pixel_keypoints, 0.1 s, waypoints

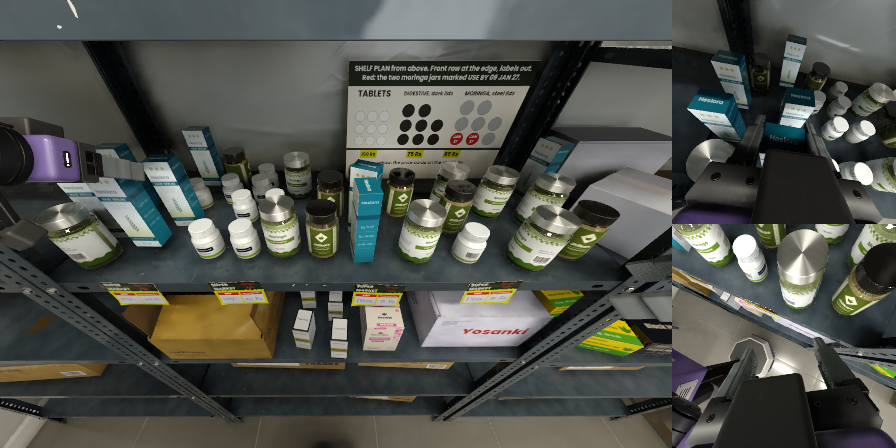R 392 83 291, -30 37 88, 82 -37 44, 81. L -360 -86 366, 0 -10 99, 100 -1 0, 53. Base. Head 0 40. Camera 1552, 0 -77 -64

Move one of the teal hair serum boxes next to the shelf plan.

R919567502788625499806565505 L215369478329388481287390481 B500500500 E500499
